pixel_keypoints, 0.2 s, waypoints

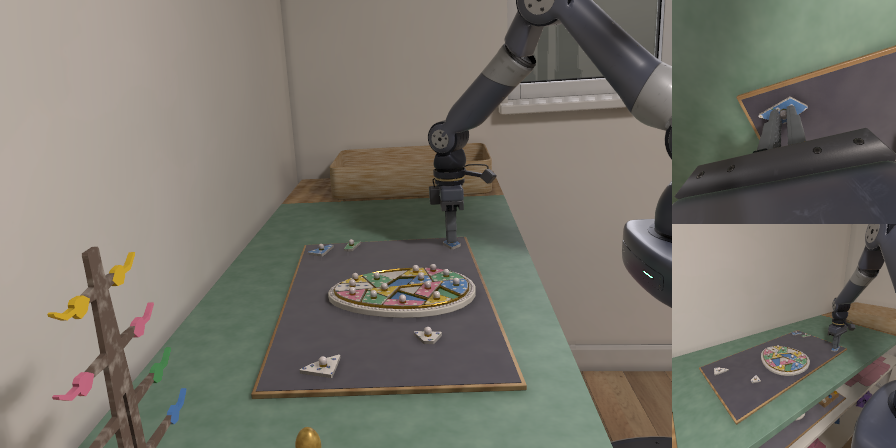R 257 26 1449, 8 96 28, -8 29 -95, 11. Base. Camera 484, -8 -96 -28

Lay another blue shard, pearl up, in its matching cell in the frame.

R612438500613514496614518504
